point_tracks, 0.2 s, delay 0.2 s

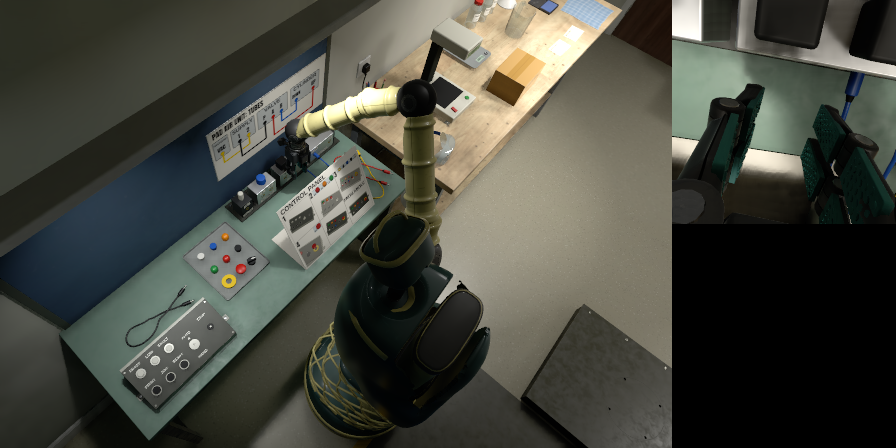R -158 -220 1800, -7 49 87, 75 -55 38, 43. Base. Camera 1603, 8 -49 -87
0: (295.9, 149.6, 1.696)
1: (289.9, 172.4, 1.788)
2: (302.0, 164.6, 1.811)
base: (0.000, 0.000, 0.000)

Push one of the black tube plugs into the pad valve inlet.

0: (276.1, 167.1, 1.648)
1: (270.1, 188.5, 1.743)
2: (284.5, 182.3, 1.762)
base: (0.000, 0.000, -0.001)
